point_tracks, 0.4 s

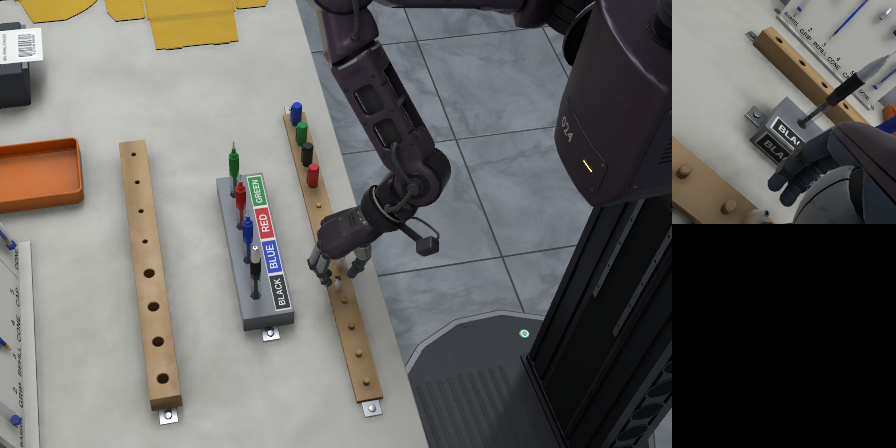R 6 68 1328, -6 60 80, -97 14 -18, 21, tips 13 23 104, 20 58 106, 5 55 106, -8 34 55, -18 33 50. Base. Camera 1146, 6 -60 -80
0: (345.3, 220.1, 1.232)
1: (353.5, 270.4, 1.331)
2: (324.7, 274.8, 1.324)
3: (0.013, 0.023, 0.104)
4: (0.020, 0.058, 0.106)
5: (0.005, 0.055, 0.106)
6: (-0.008, 0.034, 0.055)
7: (-0.018, 0.033, 0.050)
base: (0.000, 0.000, 0.000)

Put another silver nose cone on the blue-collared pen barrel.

0: (344.0, 230.3, 1.250)
1: (347.3, 280.0, 1.348)
2: (328.8, 282.8, 1.343)
3: (0.013, 0.029, 0.104)
4: (0.020, 0.049, 0.106)
5: (0.005, 0.046, 0.106)
6: (-0.008, 0.034, 0.056)
7: (-0.017, 0.032, 0.050)
